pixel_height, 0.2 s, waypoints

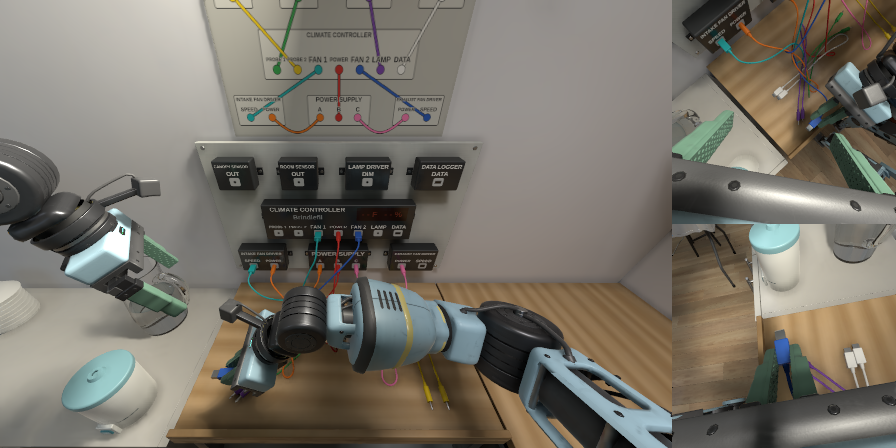R -190 450 191, -68 73 -3, -4 -1 100, 15. L -267 278 250, 30 93 22, 58 1 -81, 110. Base. Head 0 34. Camera 579, 0 55 83, 100 0 0

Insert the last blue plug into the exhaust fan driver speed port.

R292345160499546501486 L170280301 B500500500 E500500
